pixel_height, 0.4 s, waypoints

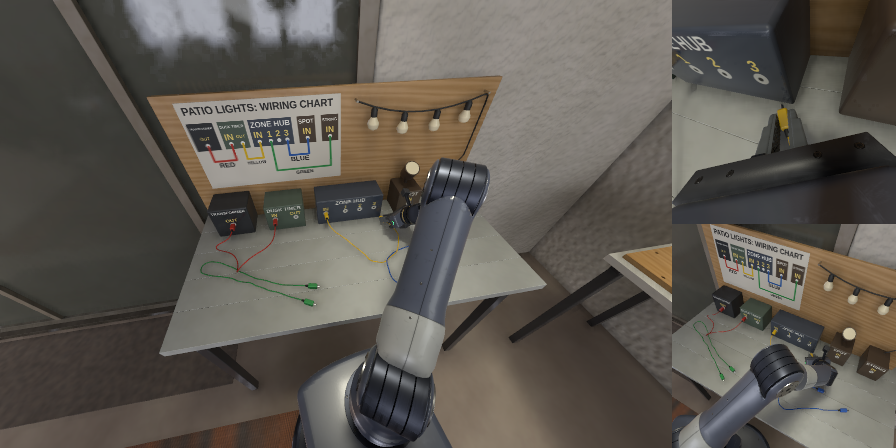R 191 633 678, -49 64 59, 77 0 64, 14. Camera 661, -1 70 71, 100 1 0

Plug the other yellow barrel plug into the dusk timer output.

R377216086499513499486
